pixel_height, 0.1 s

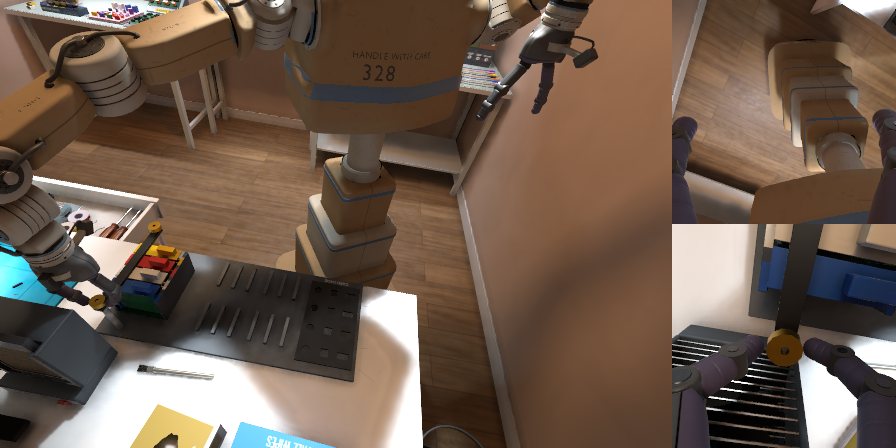R -396 569 295, 0 100 0, 100 0 0, 29, tips 0 -23 146, 0 22 146. L 381 251 588, 0 100 0, -93 0 -38, 126, tips 0 75 146, 0 -74 147. Base. Camera 689, 8 72 69, 99 -11 0

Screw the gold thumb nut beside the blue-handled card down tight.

R096299120500441500502t500499500i500501500 L510109438 B500500500
